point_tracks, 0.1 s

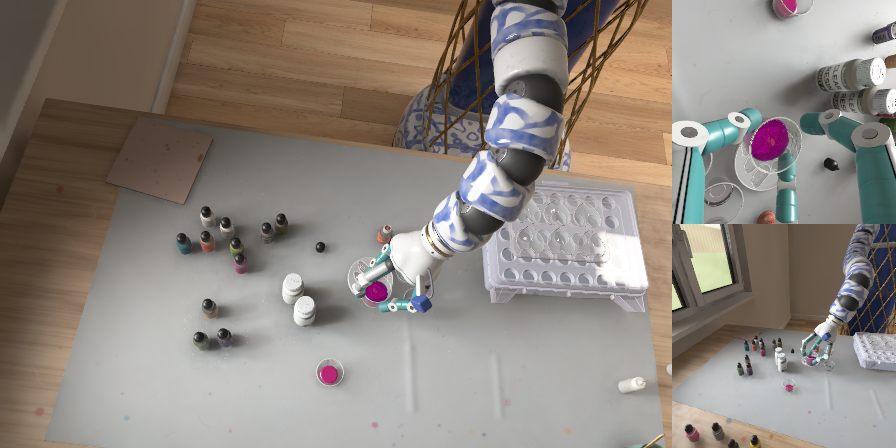R 60 108 931, -58 53 62, -67 -74 2, 41, tips 0 -31 147, 21 12 145, -25 18 146. Camera 944, 9 -41 -91
0: (421.1, 252.6, 0.857)
1: (384.4, 303.4, 0.931)
2: (359.3, 275.5, 0.932)
3: (0.000, -0.031, 0.147)
4: (0.021, 0.012, 0.145)
5: (-0.025, 0.018, 0.146)

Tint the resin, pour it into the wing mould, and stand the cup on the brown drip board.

0: (422.0, 253.0, 0.857)
1: (381.5, 299.7, 0.932)
2: (362.5, 278.2, 0.932)
3: (0.000, -0.025, 0.146)
4: (0.020, 0.012, 0.145)
5: (-0.020, 0.011, 0.144)
